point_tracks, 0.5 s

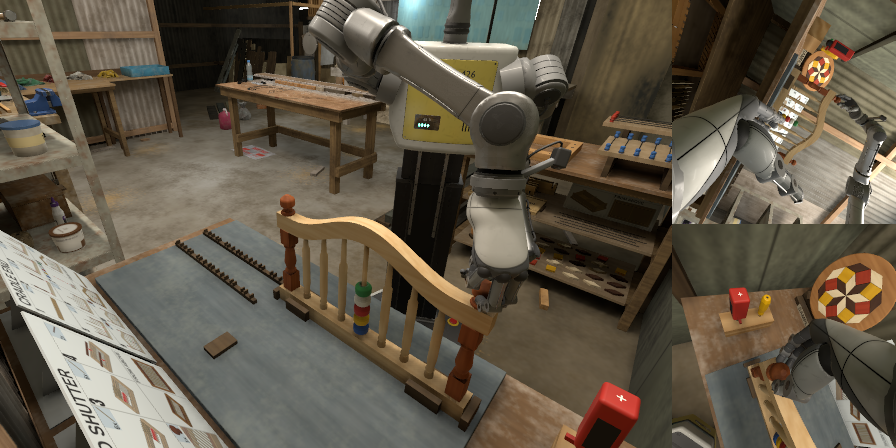R 222 92 537, 1 65 76, -7 76 -65, 26, tips 15 30 134, 26 72 135, 7 71 135, -11 47 60. L 398 82 1013, -59 -58 -55, 39 -81 43, 104, tips 9 10 133, 25 -112 135, 6 -113 135, -11 -113 131. Base. Camera 1395, 2 -87 -49
0: (514.2, 235.0, 0.445)
1: (481.5, 272.1, 0.552)
2: (487.8, 299.1, 0.522)
3: (0.015, 0.030, 0.134)
4: (0.026, 0.072, 0.135)
5: (0.007, 0.071, 0.135)
6: (-0.011, 0.047, 0.060)
10: (492.1, 273.9, 1.079)
11: (481.7, 234.0, 1.039)
12: (471.8, 271.4, 0.986)
13: (0.009, 0.010, 0.133)
14: (0.025, -0.112, 0.135)
15: (0.006, -0.113, 0.135)
16: (-0.011, -0.113, 0.131)
base: (0.000, 0.000, 0.000)

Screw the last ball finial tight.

0: (478.1, 225.5, 0.467)
1: (491.3, 280.5, 0.541)
2: (474.8, 291.1, 0.535)
3: (0.015, 0.040, 0.131)
4: (0.025, 0.067, 0.134)
5: (0.007, 0.066, 0.134)
6: (-0.011, 0.046, 0.060)
10: (492.1, 273.9, 1.079)
11: (481.8, 234.1, 1.039)
12: (471.8, 271.5, 0.986)
